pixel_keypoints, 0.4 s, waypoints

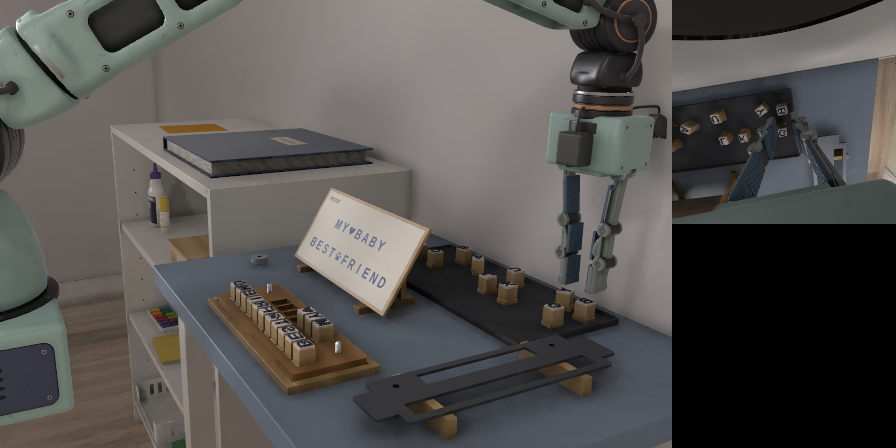R 291 54 800, -1 97 26, 55 22 -80, 25. Base. Camera 333, 0 -96 -26

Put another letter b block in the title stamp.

R753458512727596512758614512 B500500500
